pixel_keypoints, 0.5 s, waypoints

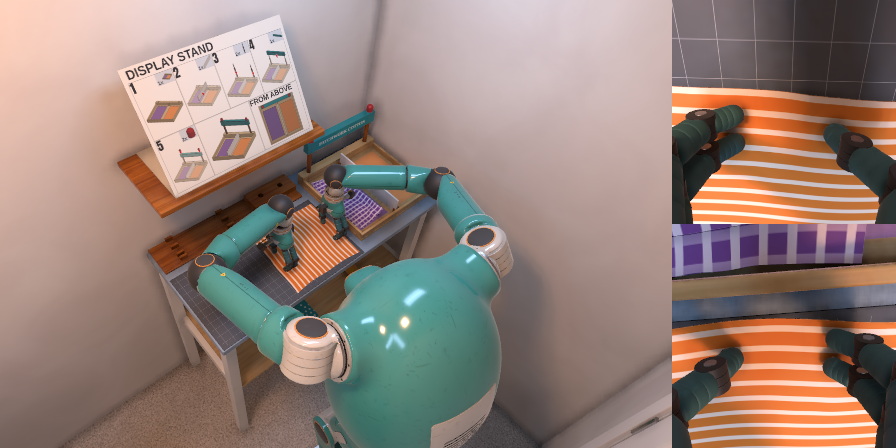R -17 11 1610, -7 64 77, 65 62 -45, 59, tips 0 -39 146, 12 38 147, -12 37 147. L -168 104 1518, -8 64 77, -64 -62 45, 58, tips 0 38 146, 12 -37 147, -12 -37 147. Base. Camera 1270, 8 -63 -77

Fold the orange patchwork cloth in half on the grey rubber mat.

R496468502487496501501515503t500505500i500495500m500492500 L445515503440542499450559506t500489500i500500501m500503500 B500500500
